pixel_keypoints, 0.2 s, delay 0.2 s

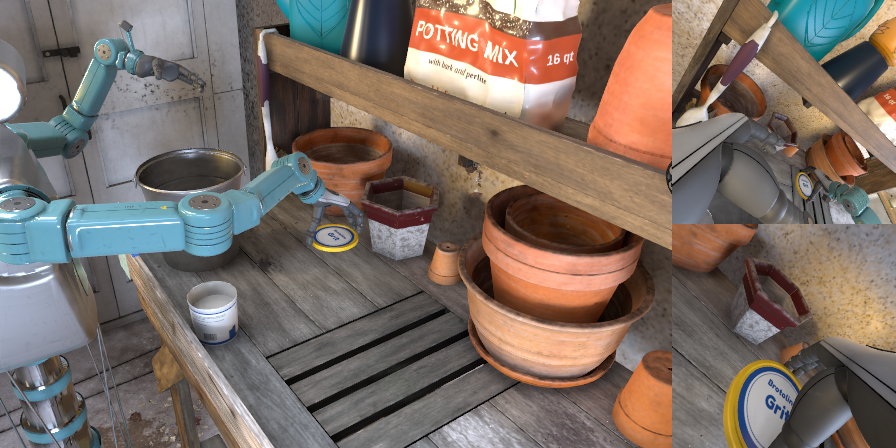R -2 24 1453, 6 89 45, 85 -28 45, 96, tips 15 -23 117, 21 105 124, 4 106 125. L -388 -358 1529, 56 52 -64, -74 -2 -67, 96, tips 15 12 123, 21 -106 124, 4 -106 125. Camera 915, -1 -87 -49

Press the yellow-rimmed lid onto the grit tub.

R477446483463529477498501491t499502501i500495502m500500500 L327260500
